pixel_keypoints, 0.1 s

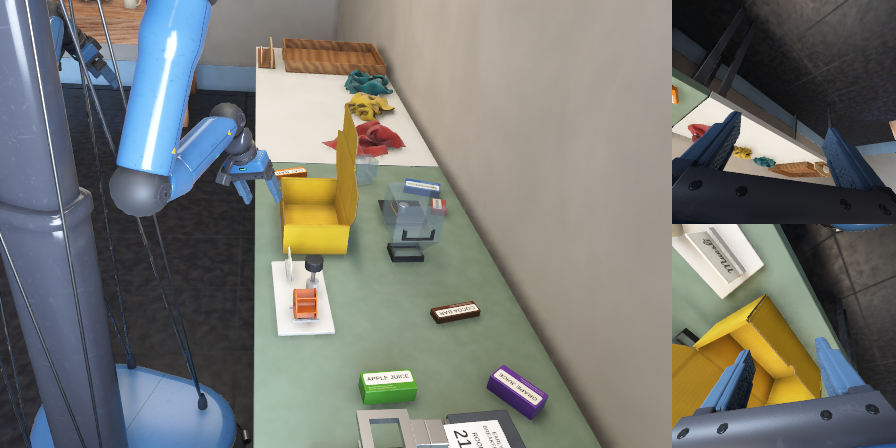R -177 -67 1372, 26 70 67, -94 2 34, 70. L -662 -422 1637, 31 50 81, -73 -42 54, 94. Base. Camera 837, 9 -84 -54

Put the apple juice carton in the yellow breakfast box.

R408400500 L243234500 B501500495
